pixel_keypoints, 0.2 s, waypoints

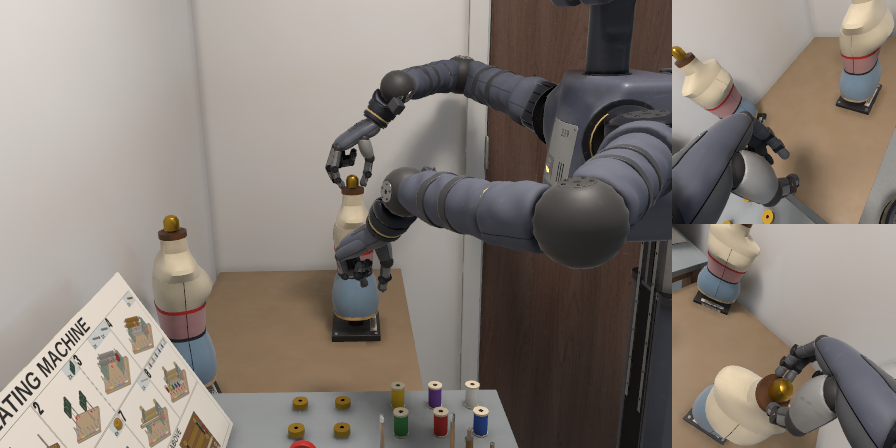R 35 -93 1422, 4 95 29, -100 6 -6, 32, tips 15 23 124, 24 70 125, 7 70 125, -10 40 65, -21 39 59. L 62 98 1107, 19 86 48, 81 14 -57, 10, tips 14 -29 124, 15 -65 126, 6 -44 74, -10 -40 66, -21 -39 60. Base. Camera 680, -3 -96 -29

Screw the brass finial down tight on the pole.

R513353500522432510507438491t499500500i500499500m499499500r500500501l500500501 L524494500544587499527581501t500500500i500500500m500500500r500500500l499500499 B500500500
